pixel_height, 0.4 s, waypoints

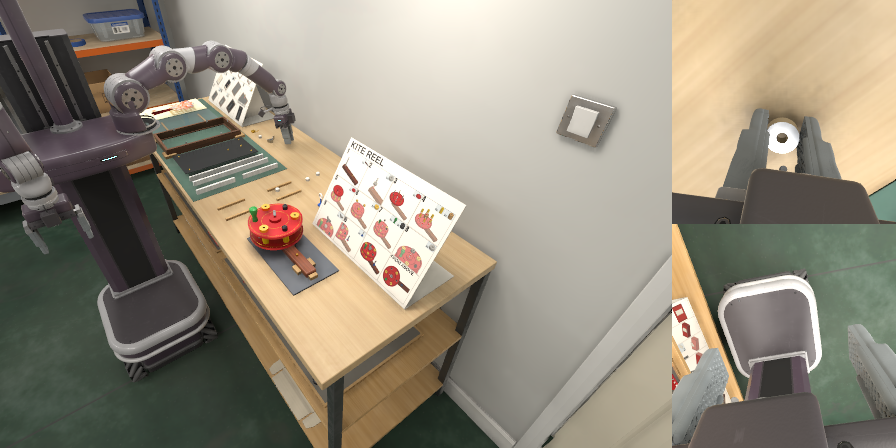R -715 656 725, 0 100 0, -80 0 -60, 94. L -201 728 1462, 16 99 -3, -23 1 -97, 25. Base. Camera 755, 0 64 77, 100 0 0

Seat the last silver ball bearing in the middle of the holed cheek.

R066239100500500500500 L286132084499503500476
